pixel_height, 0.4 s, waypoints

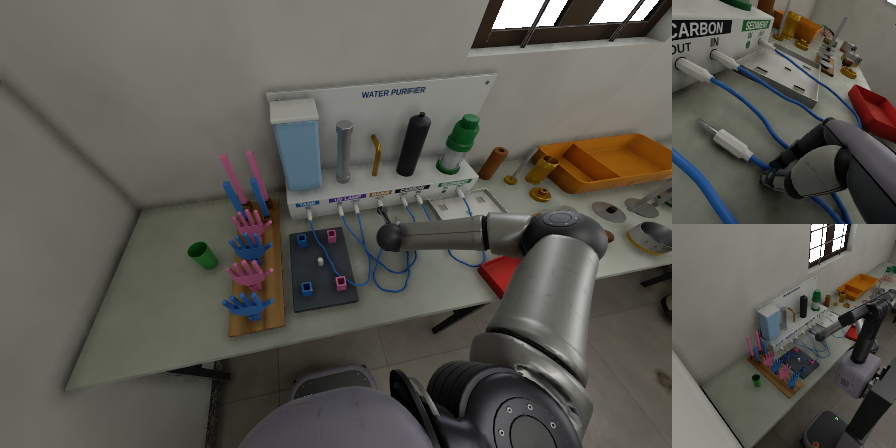R 221 611 399, -4 91 42, 99 0 10, 0, tips 15 29 106, 14 44 106, 5 37 55, -8 35 49. Base. Head -11 53. Camera 624, 0 80 60, 100 0 0

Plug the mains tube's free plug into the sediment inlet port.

R403239011500500500520t497488498i498520498m500500506r500498506 B500500500
